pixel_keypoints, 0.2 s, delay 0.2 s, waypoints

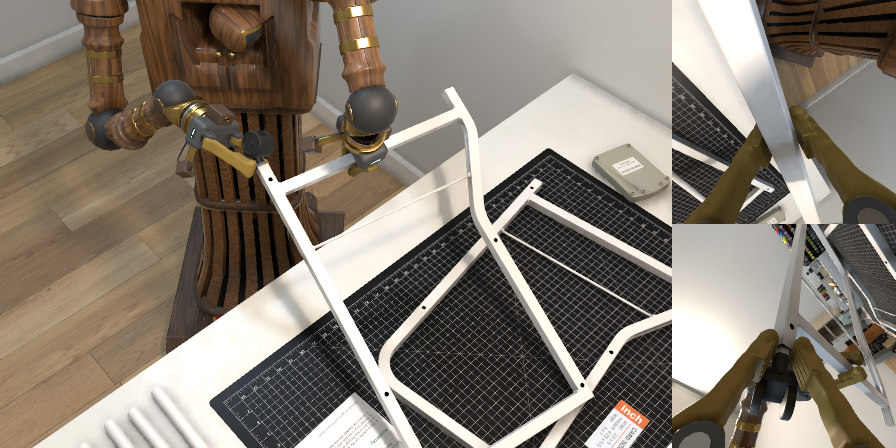R -134 -94 1226, 70 57 -42, 59 -13 80, 13. L 29 -104 1274, -10 28 95, -48 -85 20, 10. Camera 1878, 1 -65 -76

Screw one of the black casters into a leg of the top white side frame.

R377353508408415501429407502 L526362500513399499518413500
